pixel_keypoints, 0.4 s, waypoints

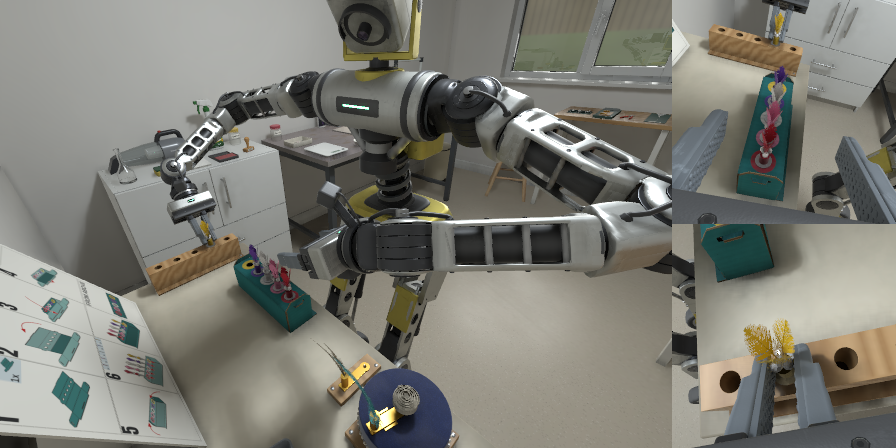R -342 39 831, 48 87 -6, -74 37 -56, 15. L -50 39 522, -62 6 79, 71 -38 59, 80. Base. Camera 1294, -4 -86 -50

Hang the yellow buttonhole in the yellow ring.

R345427453372485450361490454 L516533500
